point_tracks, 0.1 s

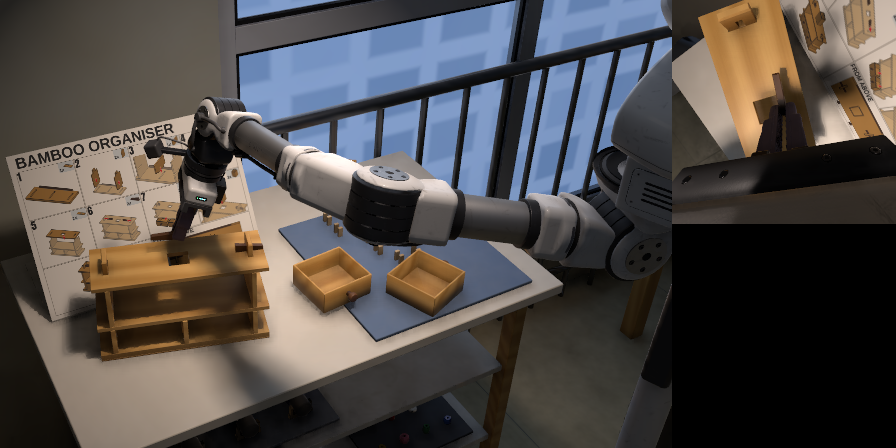R -263 11 1500, -38 78 49, -19 -59 79, 7. Base. Camera 1081, 3 -82 -58
0: (200.5, 171.6, 1.441)
1: (179.0, 234.2, 1.489)
2: (178.2, 224.8, 1.511)
base: (0.000, 0.000, 0.000)

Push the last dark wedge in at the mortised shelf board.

0: (175.7, 182.9, 1.424)
1: (154.7, 245.3, 1.473)
2: (153.9, 238.2, 1.489)
